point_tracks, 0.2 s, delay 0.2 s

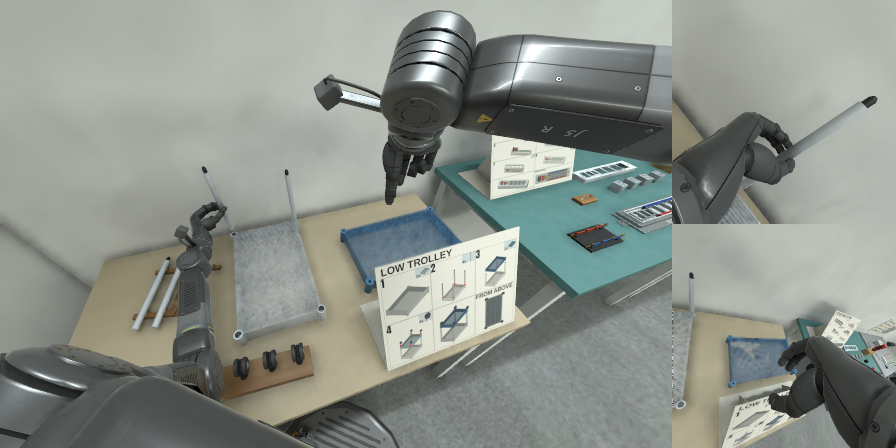R 101 -66 426, 0 71 71, 33 -67 67, 44, tips 15 17 124, 24 77 125, 6 76 125, -10 40 66, -21 39 60. L -384 -53 801, 47 -62 62, 88 33 -34, 12, tips 15 -34 124, 23 -61 125, 6 -61 125, -10 -43 56, -22 -42 51. Base. Head 19 45. Camera 725, 0 -70 -71
0: (406.0, 116.8, 0.341)
1: (388.9, 196.7, 0.405)
2: (395.0, 176.1, 0.448)
3: (0.015, 0.017, 0.124)
4: (0.024, 0.077, 0.125)
5: (0.006, 0.076, 0.125)
6: (-0.010, 0.040, 0.066)
7: (-0.021, 0.039, 0.060)
10: (188.6, 230.3, 0.727)
11: (222.8, 208.6, 0.796)
12: (215.9, 205.6, 0.807)
13: (0.015, -0.034, 0.124)
14: (0.023, -0.061, 0.125)
15: (0.006, -0.061, 0.125)
16: (-0.010, -0.043, 0.056)
17: (-0.022, -0.042, 0.051)
base: (0.000, 0.000, 0.000)
head: (0.334, 0.781)

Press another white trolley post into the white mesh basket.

0: (406.0, 116.8, 0.342)
1: (388.9, 196.6, 0.405)
2: (395.0, 176.1, 0.448)
4: (0.024, 0.076, 0.125)
6: (-0.010, 0.041, 0.066)
7: (-0.021, 0.039, 0.059)
10: (192.3, 234.5, 0.742)
11: (223.5, 211.7, 0.814)
12: (219.1, 210.0, 0.820)
13: (0.017, -0.050, 0.119)
14: (0.022, -0.053, 0.123)
15: (0.006, -0.054, 0.122)
16: (-0.011, -0.044, 0.055)
17: (-0.021, -0.041, 0.051)
